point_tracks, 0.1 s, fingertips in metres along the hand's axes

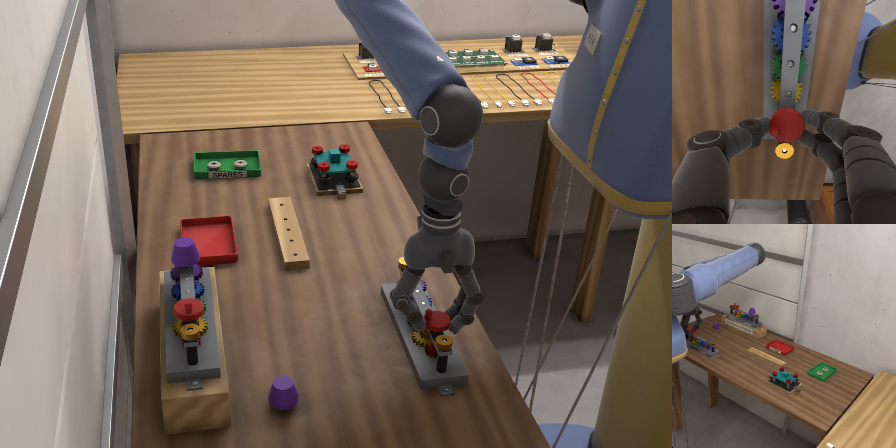R 163 156 1381, 1 86 51, 98 -10 16, 34, tips 0 -27 175, 15 30 177, -15 29 178. Base. Camera 915, 2 -87 -50
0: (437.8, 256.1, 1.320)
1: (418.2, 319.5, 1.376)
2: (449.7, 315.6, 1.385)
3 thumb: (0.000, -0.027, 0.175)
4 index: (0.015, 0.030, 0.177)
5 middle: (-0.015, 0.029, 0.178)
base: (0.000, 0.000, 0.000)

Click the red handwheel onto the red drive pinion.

0: (438.3, 254.3, 1.319)
1: (422.6, 317.3, 1.376)
2: (445.4, 314.6, 1.383)
3 thumb: (0.000, 0.012, 0.156)
4 index: (0.015, -0.002, 0.165)
5 middle: (-0.015, -0.004, 0.165)
